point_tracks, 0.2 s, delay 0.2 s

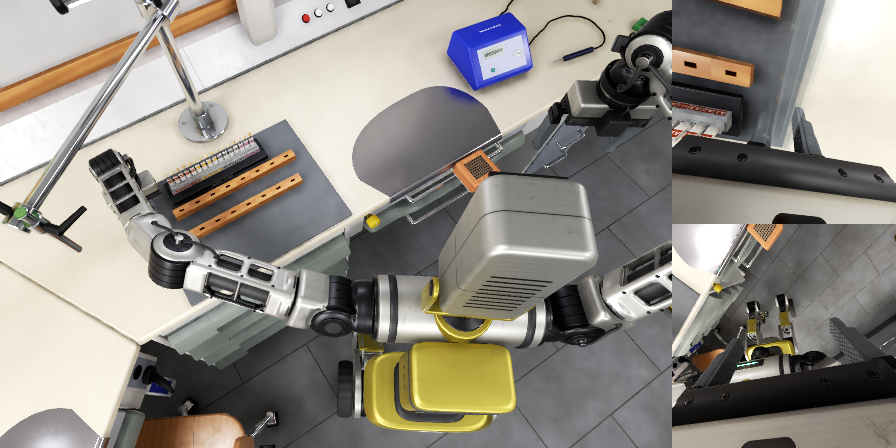R 399 -137 723, 0 40 92, 100 3 -1, 110. L -470 -34 1088, 0 40 92, -85 48 -21, 23. Base. Camera 1033, 0 -40 -92
0: (616.9, 92.3, 0.613)
1: (534.9, 140.0, 0.724)
2: (613.4, 142.2, 0.722)
10: (126.8, 186.6, 0.978)
11: (139.6, 213.5, 1.084)
12: (155.6, 205.5, 1.093)
base: (0.000, 0.000, 0.000)

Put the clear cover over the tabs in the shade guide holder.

0: (617.0, 92.2, 0.613)
1: (534.9, 140.0, 0.724)
2: (613.4, 142.2, 0.722)
10: (123.0, 176.6, 0.926)
11: (141.1, 203.5, 1.034)
12: (149.3, 200.2, 1.037)
